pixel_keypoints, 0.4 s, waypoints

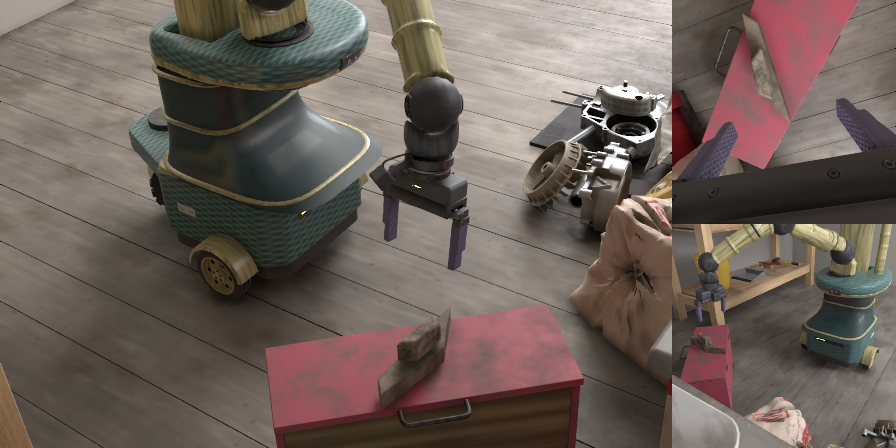R 127 33 1458, -3 88 47, -74 -34 59, 109. Camera 1330, -8 -81 -58

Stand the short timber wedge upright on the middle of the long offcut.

done
